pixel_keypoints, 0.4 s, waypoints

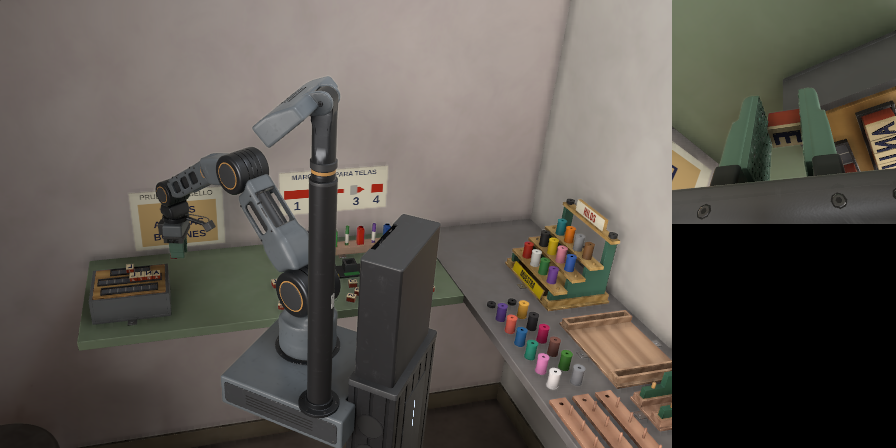R -450 77 1908, -2 89 46, -3 46 -89, 23. Base. Camera 1095, 3 -88 -47

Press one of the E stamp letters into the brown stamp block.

R304491483310544478309550489
